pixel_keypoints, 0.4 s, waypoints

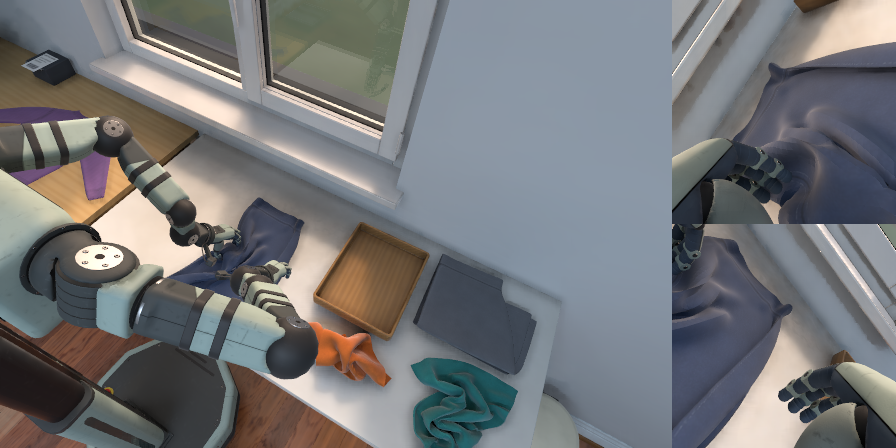R -174 161 1049, -7 60 80, 49 -68 55, 67, tips 13 0 105, 18 79 105, 3 79 105, -11 79 102. L -323 75 1154, -8 59 80, -63 59 -50, 55, tips 13 -6 105, 17 -73 106, 3 -73 105, -10 -74 102. Base. Camera 1028, 7 -60 -80

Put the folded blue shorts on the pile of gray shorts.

R432552500427603502443571498t500499500i500500499m500501500r500500500 L387506510384549512401529507t500501500i500500500m500500500r500499500 B500500500
